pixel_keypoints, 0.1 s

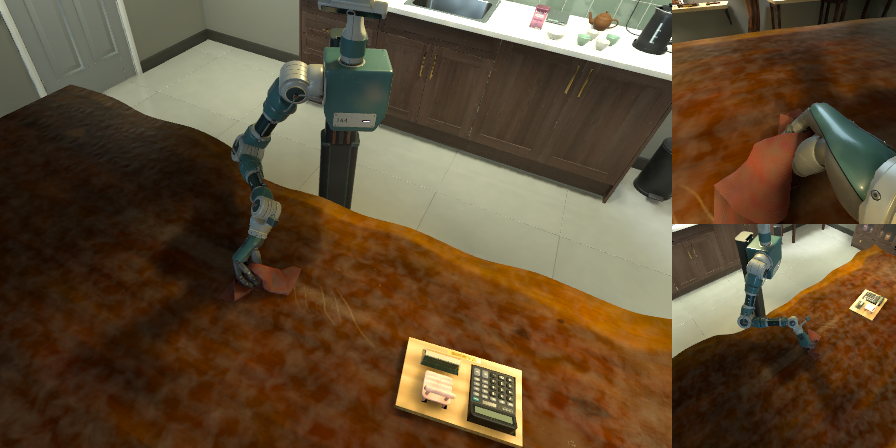R -247 173 1283, 26 95 20, -86 32 -39, 0, tips -9 42 118, 23 44 124, 9 59 129, -10 43 56, -22 42 51. Base. Camera 1840, 7 -70 -71

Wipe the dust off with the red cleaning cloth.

R393516516404571512398574514t529541478i492482489m495470481r500499500l501499501 B500500500
